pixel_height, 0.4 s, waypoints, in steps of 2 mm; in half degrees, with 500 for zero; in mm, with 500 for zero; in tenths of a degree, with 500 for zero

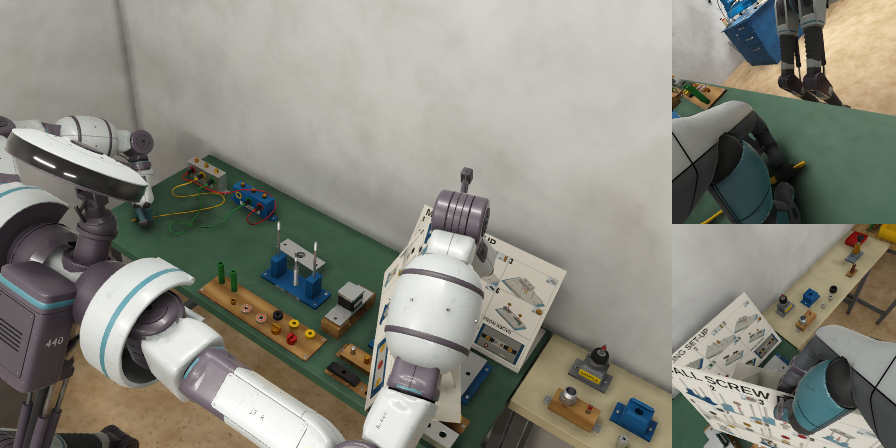R 275 865 959, -35 75 56, 86 50 -12, 0, tips 20 49 153, 29 65 153, 5 66 154. L -547 1352 1624, 0 100 0, -35 0 94, 13, tips 24 -34 133, 26 -81 134, 9 -54 93. Base. Camera 2150, 4 63 77, 100 -6 0

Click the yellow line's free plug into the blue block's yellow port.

R445259643500500500500t507544476i500474486m502484491 L143221398500500500487t501489496i502509497m500500496 B500500500
